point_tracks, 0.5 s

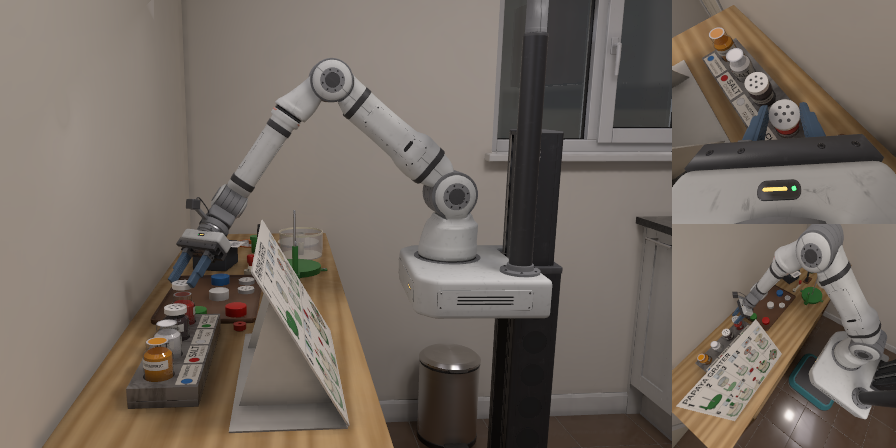R -334 121 1331, -36 78 -52, -87 -9 48, 44. Base. Camera 513, 1 -98 -19
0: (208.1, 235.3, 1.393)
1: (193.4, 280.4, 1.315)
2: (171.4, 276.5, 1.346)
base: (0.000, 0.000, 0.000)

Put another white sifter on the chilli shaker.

0: (208.2, 237.6, 1.392)
1: (191.8, 282.5, 1.317)
2: (173.2, 279.2, 1.343)
